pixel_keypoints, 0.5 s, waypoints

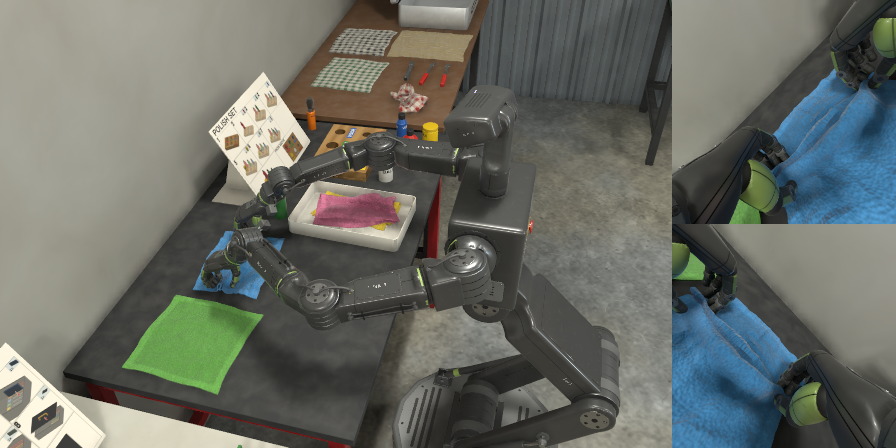R -251 42 1911, 3 78 62, -100 1 4, 3, tips 17 43 122, 23 60 125, 4 62 125, -13 56 122, -27 58 109. L -300 159 1765, 2 78 62, 88 27 -38, 28, tips 15 -28 122, 21 -69 124, 4 -74 124, -13 -73 122, -27 -75 109. Base. Camera 1206, -6 -79 -61

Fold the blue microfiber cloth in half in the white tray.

R410473502418522502413522502t502527486i498482493m500491496r500499500l500500500 L385537502397590503384583501t500497501i500503500m500506501r500507500l500508500 B500500500
